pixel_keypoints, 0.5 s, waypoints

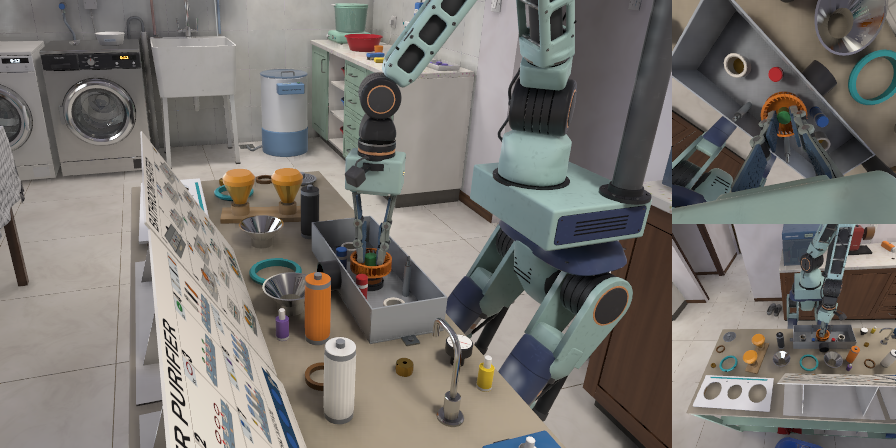R 64 49 1034, -2 92 40, -98 -11 19, 21. Base. Camera 1361, 2 -91 -41

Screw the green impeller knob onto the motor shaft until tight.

R537445499536544490532533509 B500500500
